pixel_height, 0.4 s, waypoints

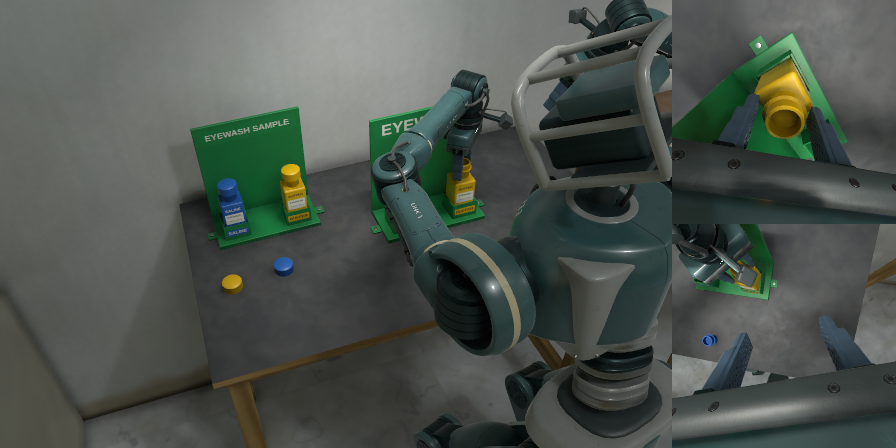R 417 647 1084, -26 91 33, 78 1 62, 73. L 242 861 1149, 0 100 -1, -45 -1 -89, 52. Base. Camera 997, -4 66 75, 100 6 0

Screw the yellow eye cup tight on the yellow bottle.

R563095350 L461167136500397501500 B500500500
